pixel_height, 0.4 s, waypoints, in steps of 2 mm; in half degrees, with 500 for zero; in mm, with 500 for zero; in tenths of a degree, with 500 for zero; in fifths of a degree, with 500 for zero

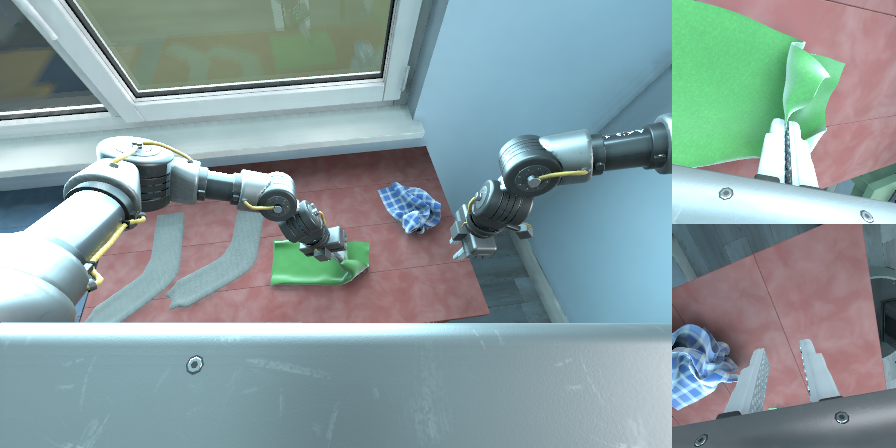R 300 628 273, -1 100 0, 0 0 -100, 32. L 6 712 289, 41 91 -1, 91 -41 -1, 2. Base. Head 0 61. Camera 1550, 0 88 48, 100 0 0

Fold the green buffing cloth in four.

R456247462500500500500 L311254420500500466498 B500500500
